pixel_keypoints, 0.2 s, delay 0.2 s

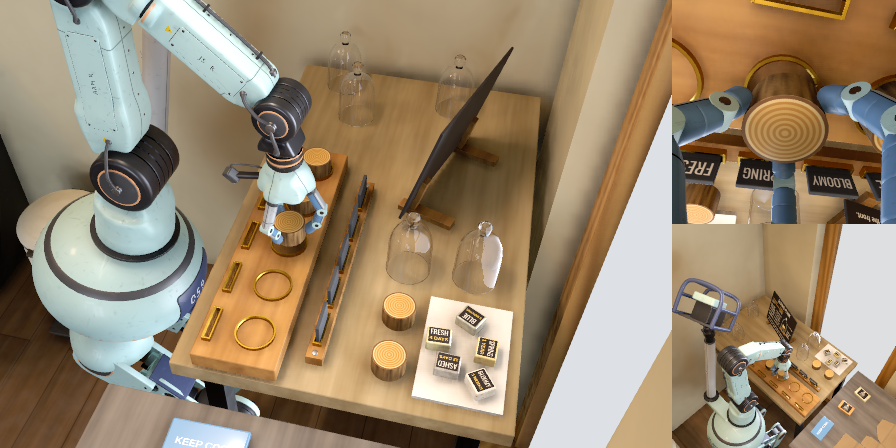R -82 2 1289, 0 68 73, 55 -61 57, 50, tips 0 -32 146, 29 17 146, -29 17 146. Base. Camera 1013, 0 -69 -72

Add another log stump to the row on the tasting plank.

R449426501442516503461487497t500512496i485491495m515491494 B500500500
